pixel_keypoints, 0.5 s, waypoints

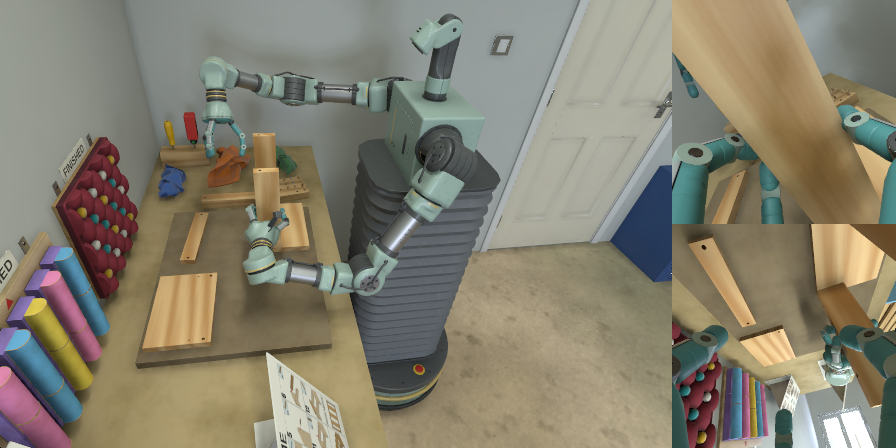R -354 -220 1199, 5 99 13, 79 4 -61, 108, tips 0 -62 147, 54 31 147, -54 31 146. L -220 -35 1169, -13 -62 77, 99 -3 14, 55, tips 0 56 146, 12 -23 141, -12 -22 141. Base. Camera 900, 6 -78 -63

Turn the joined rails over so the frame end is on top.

R383340587385401576384382546t500500500i500500500m500500501 L426520501436481500416482501t500458489i489523490m510522490 B500500500
